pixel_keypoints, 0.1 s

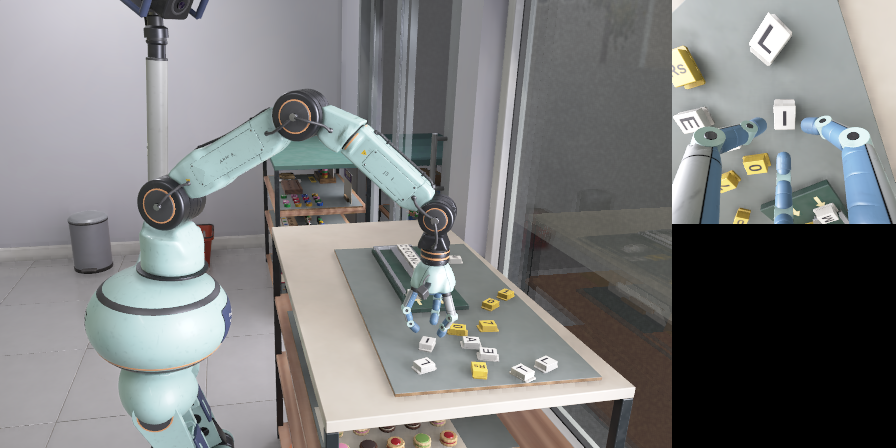R 205 220 1280, -1 95 31, -61 -25 75, 46, tips 0 -31 146, 27 15 147, -27 15 146. Base. Camera 658, 1 -95 -31

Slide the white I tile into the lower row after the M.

R596577503605663500581644504i500500500m500500500
